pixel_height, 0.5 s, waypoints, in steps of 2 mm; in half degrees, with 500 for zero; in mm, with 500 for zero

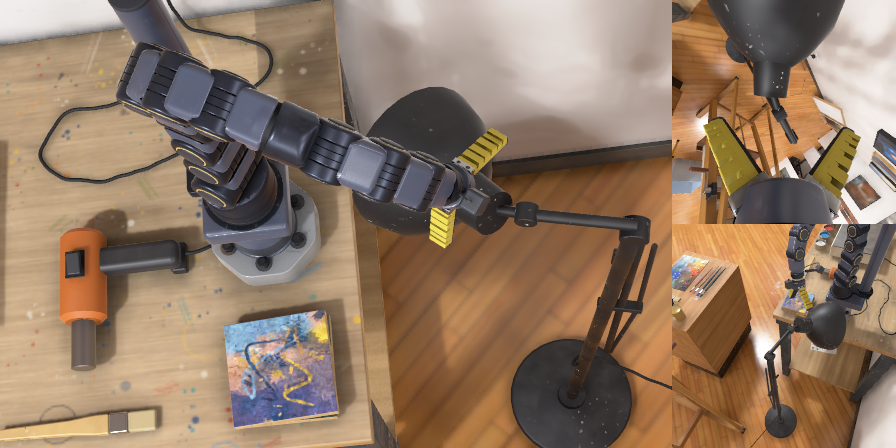R -1 1186 451, 31 91 28, 52 -41 75, 88. Camera 2437, -12 94 33, 99 13 0

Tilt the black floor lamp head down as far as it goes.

done
